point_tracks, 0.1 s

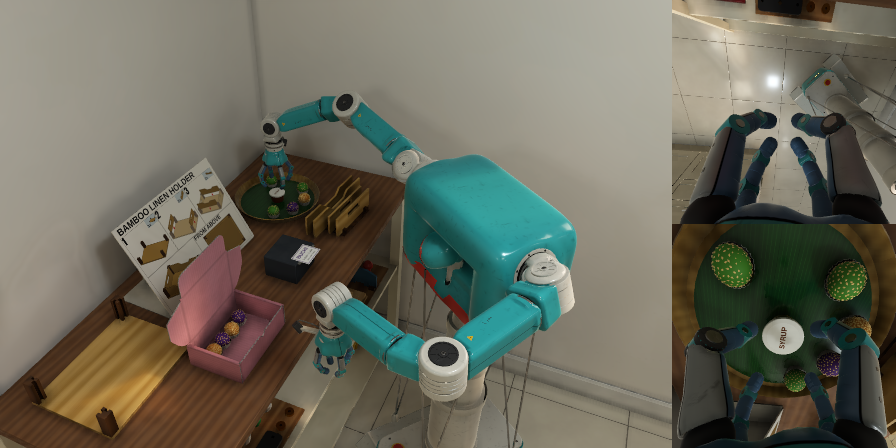R -207 -151 2171, 1 83 56, 48 49 -73, 72, tips 0 -43 123, 43 0 123, 0 43 124, -42 0 123. L -4 340 1485, 2 80 60, -43 -54 73, 26, tips 0 20 123, 19 0 123, 0 -19 123, -19 0 123. Base. Camera 1261, -2 -80 -60
0: (273.5, 148.9, 2.103)
1: (270.3, 173.9, 2.204)
2: (281.1, 185.6, 2.137)
3: (0.000, -0.043, 0.123)
4: (0.043, 0.000, 0.123)
5: (0.000, 0.043, 0.124)
6: (-0.042, 0.000, 0.123)
10: (332.1, 330.5, 1.413)
11: (329.1, 359.0, 1.502)
12: (337.3, 372.4, 1.469)
13: (0.000, 0.020, 0.123)
14: (0.019, 0.000, 0.123)
15: (0.000, -0.019, 0.123)
16: (-0.019, 0.000, 0.123)
base: (0.000, 0.000, 0.000)

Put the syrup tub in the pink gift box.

0: (274.0, 157.6, 2.122)
1: (270.8, 182.0, 2.223)
2: (281.5, 193.8, 2.156)
6: (-0.043, 0.000, 0.123)
10: (331.9, 330.5, 1.413)
11: (328.9, 358.9, 1.502)
12: (337.2, 372.4, 1.469)
13: (0.000, 0.020, 0.124)
14: (0.020, 0.000, 0.123)
15: (0.000, -0.020, 0.123)
16: (-0.020, 0.000, 0.123)
